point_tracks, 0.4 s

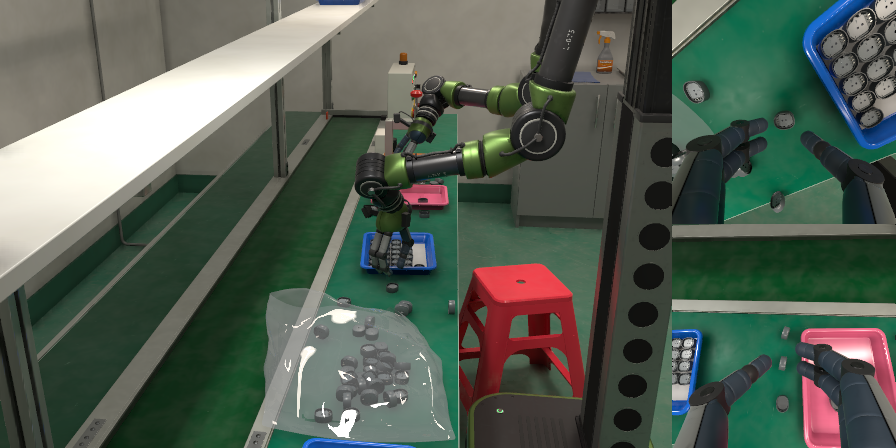R 173 -168 2099, -51 80 32, 2 -36 93, 26, tips 0 -22 145, 12 21 147, -12 21 147. L 128 94 1669, 1 95 33, 71 -23 66, 35, tips 0 27 146, 12 -26 146, -12 -25 146. Base. Camera 749, -2 -93 -36
0: (419.2, 128.4, 2.061)
1: (396.5, 166.2, 2.078)
2: (395.6, 161.6, 2.121)
3: (0.000, -0.022, 0.145)
4: (0.012, 0.021, 0.147)
5: (-0.012, 0.021, 0.147)
10: (392.7, 214.0, 1.630)
11: (399.6, 261.2, 1.687)
12: (383.5, 267.8, 1.651)
13: (0.000, 0.027, 0.146)
14: (0.012, -0.026, 0.146)
15: (-0.012, -0.025, 0.146)
base: (0.000, 0.000, 0.000)

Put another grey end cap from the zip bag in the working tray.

0: (419.2, 128.4, 2.061)
1: (396.5, 166.2, 2.077)
2: (395.6, 161.6, 2.121)
4: (0.012, 0.021, 0.146)
5: (-0.012, 0.021, 0.146)
10: (392.3, 215.9, 1.631)
11: (399.3, 262.6, 1.690)
12: (383.9, 269.8, 1.652)
13: (0.000, 0.027, 0.145)
14: (0.012, -0.025, 0.146)
